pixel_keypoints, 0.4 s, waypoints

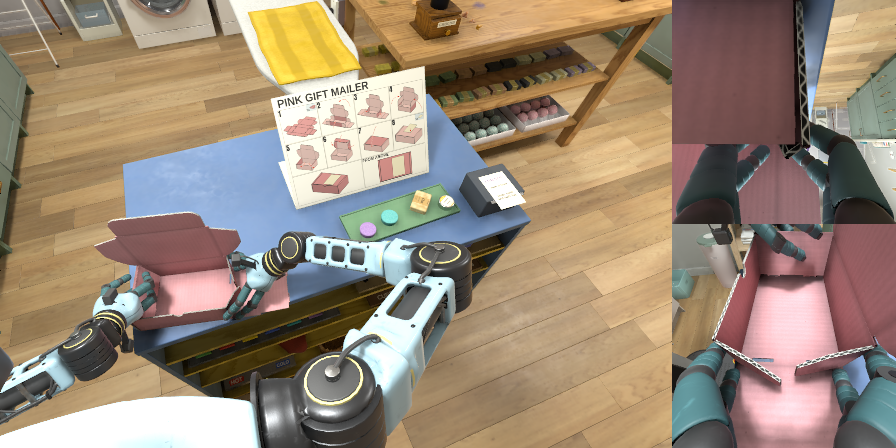R -242 154 854, -75 48 45, -20 -82 54, 112, tips 18 -67 131, 19 83 120, -19 63 132, -19 -60 133. L -451 137 816, -15 -37 92, -99 12 -11, 17, tips 18 13 132, 19 -21 134, -19 -24 131, -19 15 131. Base. Camera 1627, 2 -56 -83

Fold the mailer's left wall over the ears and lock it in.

R431566504398638504396562504t500503501i500495503m501501500r500496498 L279637501296590502305588499t501484493i500514496m500500500r500500500 B500500500
